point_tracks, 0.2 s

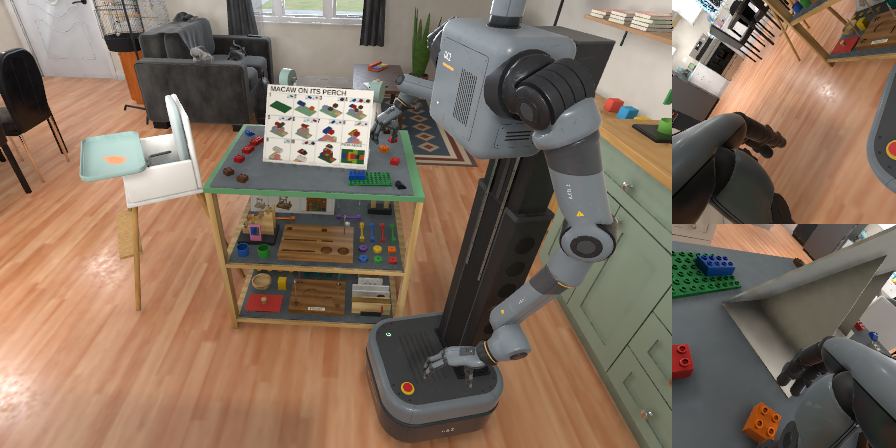R 207 -359 1623, -2 81 59, -97 14 -22, 59, tips 17 9 123, 27 85 125, 6 84 125, -13 40 67. L 320 435 1090, -19 89 42, 93 30 -23, 96, tips 17 13 122, 29 -106 123, 6 -107 125, -18 -107 121. Base. Camera 1520, 2 -81 -59
0: (386.6, 110.6, 1.552)
1: (392.4, 137.5, 1.631)
2: (375.0, 139.2, 1.614)
3: (0.017, 0.009, 0.123)
4: (0.027, 0.085, 0.125)
5: (0.006, 0.084, 0.125)
6: (-0.013, 0.040, 0.067)
10: (461.2, 344.2, 1.039)
11: (467.9, 384.0, 1.077)
12: (427.4, 367.9, 1.103)
13: (0.017, 0.013, 0.122)
14: (0.029, -0.106, 0.123)
15: (0.006, -0.107, 0.125)
16: (-0.018, -0.107, 0.121)
base: (0.000, 0.000, 0.000)

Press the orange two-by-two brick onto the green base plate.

0: (386.9, 111.5, 1.552)
1: (392.8, 138.4, 1.632)
2: (375.3, 140.0, 1.614)
5: (0.006, 0.084, 0.124)
6: (-0.013, 0.041, 0.066)
